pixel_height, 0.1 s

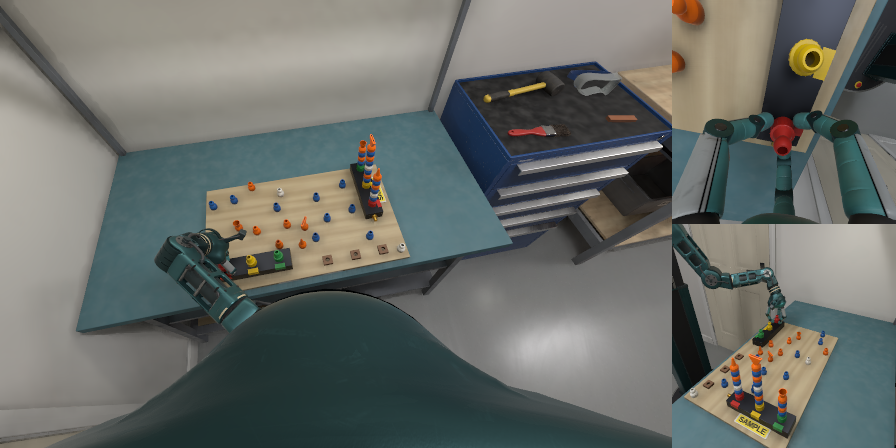R -328 777 320, 1 100 -1, -6 -1 -100, 29, tips 0 -23 152, 19 11 152, -20 12 152. Base. Camera 839, 0 86 51, 100 0 0

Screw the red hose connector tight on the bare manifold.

R223265063500445501503t500499500i502501500m499501500 B500500500
